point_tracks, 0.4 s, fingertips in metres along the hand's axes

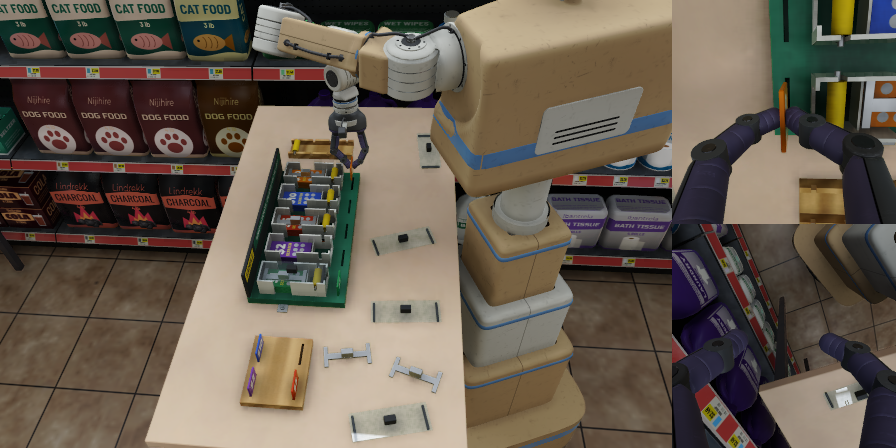R 515 -370 1516, 6 69 72, -48 65 -58, 54, tips 0 -36 146, 0 35 146. L 39 -154 1472, 10 81 58, -99 1 15, 0, tips 0 7 145, 0 -7 146. Base. Camera 1051, -6 -69 -72
0: (541.0, 39.2, 1.430)
1: (535.9, 74.3, 1.538)
2: (527.8, 88.7, 1.494)
3 thumb: (0.000, -0.036, 0.146)
4 index: (0.000, 0.035, 0.146)
10: (346.1, 118.9, 1.403)
11: (346.4, 162.2, 1.474)
12: (354.2, 162.0, 1.471)
13 thumb: (0.000, 0.007, 0.145)
14 index: (0.000, -0.007, 0.146)
base: (0.000, 0.000, 0.000)

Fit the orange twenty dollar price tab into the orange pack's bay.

0: (541.1, 39.2, 1.430)
1: (536.0, 74.3, 1.538)
2: (527.9, 88.7, 1.494)
3 thumb: (0.000, -0.035, 0.146)
4 index: (0.000, 0.036, 0.146)
10: (346.3, 127.6, 1.421)
11: (346.8, 169.8, 1.492)
12: (354.6, 169.6, 1.489)
13 thumb: (0.000, -0.007, 0.138)
14 index: (0.000, 0.015, 0.134)
